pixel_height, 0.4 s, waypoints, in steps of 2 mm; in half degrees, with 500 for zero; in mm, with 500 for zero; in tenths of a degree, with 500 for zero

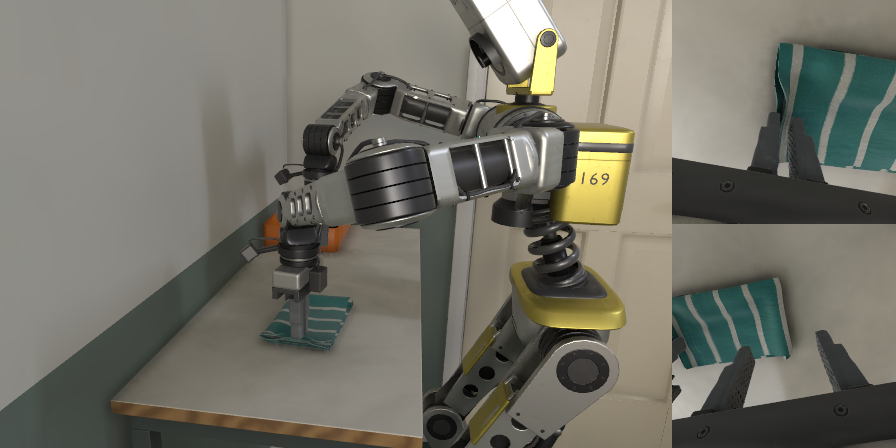R -29 303 952, -1 100 -3, 18 3 98, 61. L -56 395 769, 0 100 0, 32 0 95, 10. Base. Camera 1227, 0 26 96, 100 -2 0

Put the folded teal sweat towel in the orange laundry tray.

R318244462500500500500 L301317425500499500526 B500500500
